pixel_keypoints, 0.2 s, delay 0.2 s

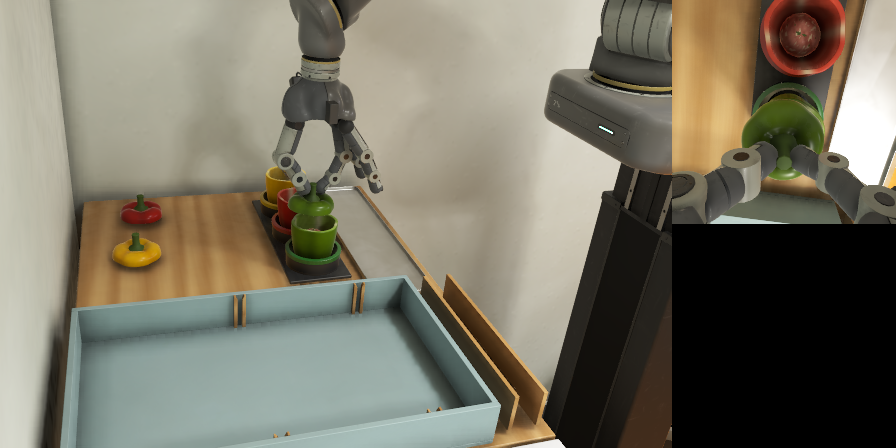R -37 -69 1105, -7 89 45, 92 -11 37, 8, tips 0 -17 176, 30 102 173, 0 14 178, -30 101 174. Camera 596, 7 -89 -45

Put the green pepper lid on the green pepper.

R486338501475444502487442500t500505498i500498501m500493497r500500500
